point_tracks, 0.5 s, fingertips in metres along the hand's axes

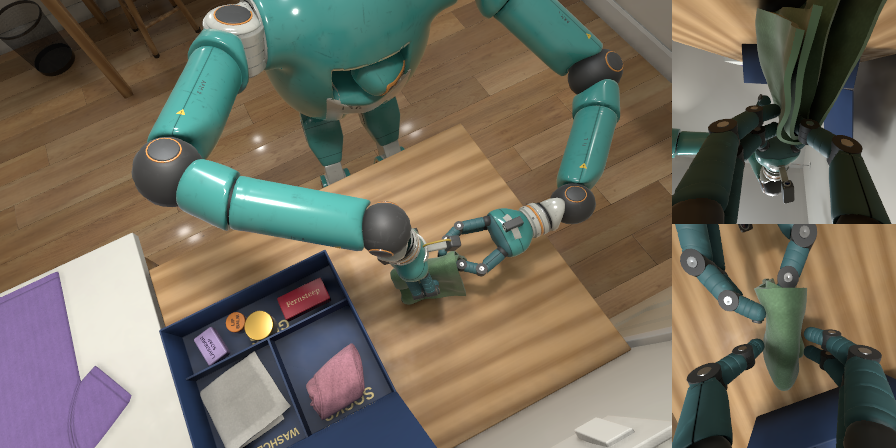R 161 82 751, 41 32 85, 12 91 -40, 44, tips 0 -31 145, 12 30 146, -12 30 147. L 206 59 746, -91 41 7, 35 85 -40, 7, tips 0 13 145, 12 -12 147, -12 -10 147. Base. Camera 852, -9 -38 -92
0: (405.8, 250.6, 0.648)
1: (419.7, 251.4, 0.763)
2: (426.8, 284.7, 0.738)
3 thumb: (0.000, -0.031, 0.145)
4 index: (0.012, 0.030, 0.146)
5 middle: (-0.012, 0.030, 0.147)
10: (510.2, 228.9, 0.738)
11: (451.5, 262.2, 0.741)
12: (444.7, 249.1, 0.752)
13 thumb: (0.000, 0.013, 0.145)
14 index: (0.012, -0.012, 0.147)
15 middle: (-0.012, -0.010, 0.147)
base: (0.000, 0.000, 0.000)

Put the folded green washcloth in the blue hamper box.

0: (403.2, 253.4, 0.657)
1: (420.0, 252.0, 0.770)
2: (427.9, 284.9, 0.745)
10: (510.3, 228.9, 0.738)
11: (451.5, 262.0, 0.741)
12: (444.8, 249.2, 0.752)
13 thumb: (0.000, 0.012, 0.144)
14 index: (0.012, -0.012, 0.146)
